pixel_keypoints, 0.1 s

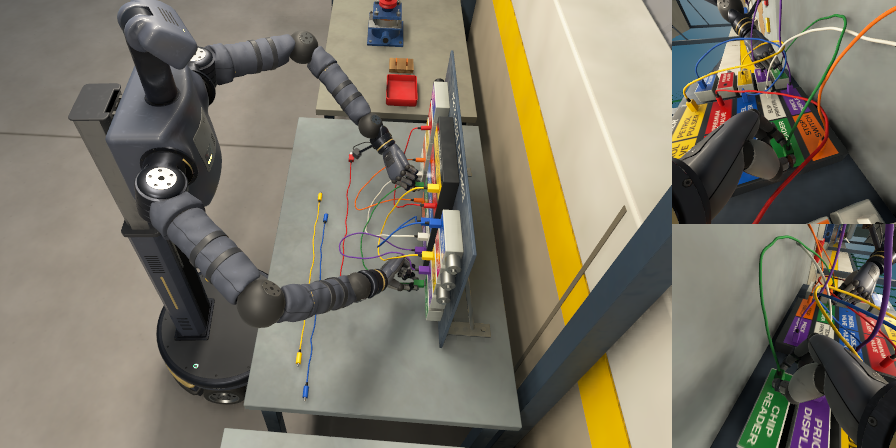R 214 160 1388, 85 39 36, 8 -76 64, 4, tips 17 34 124, 16 61 126, 6 45 63, -10 43 56, -22 42 51. L 242 -119 1523, 81 43 39, 10 -77 64, 4, tips 17 -34 124, 16 -61 125, 6 -45 63, -10 -43 56, -22 -42 51. Base. Camera 1260, 0 -62 -78

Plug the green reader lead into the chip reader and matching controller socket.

R545563499581591500581584497t503536483i507464481m500500500r499500500l500500500 L552411502582436500582442504t502467484i507533483m500500500r500501500l501500501 B500500500
